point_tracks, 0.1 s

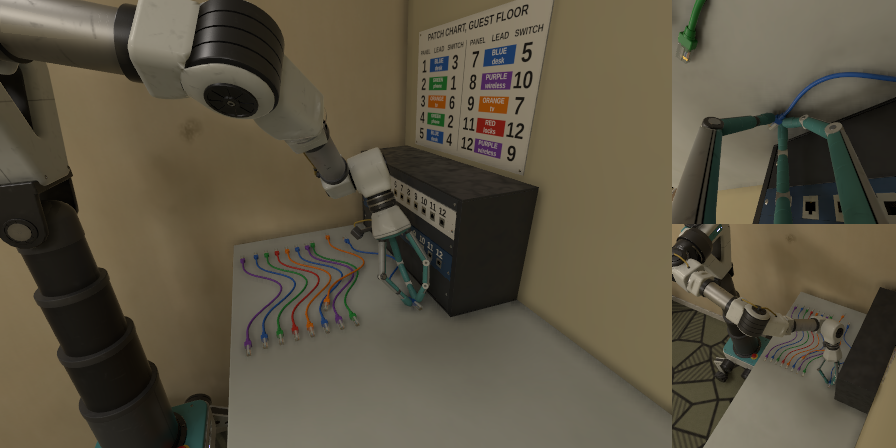R 172 157 689, 35 94 6, 81 -33 49, 7, tips 0 -21 199, 4 1 200, -4 0 200. Base. Camera 1262, -6 -92 -40
0: (396.0, 243.9, 0.683)
1: (410.4, 298.5, 0.683)
2: (418.9, 293.0, 0.696)
3: (0.000, -0.021, 0.199)
4: (0.004, 0.001, 0.200)
5: (-0.004, 0.000, 0.200)
base: (0.000, 0.000, 0.000)

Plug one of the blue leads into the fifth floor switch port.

0: (393.3, 237.5, 0.671)
1: (406.7, 293.6, 0.670)
2: (417.4, 287.1, 0.686)
3: (0.000, -0.014, 0.197)
4: (-0.009, -0.005, 0.194)
5: (0.010, -0.006, 0.194)
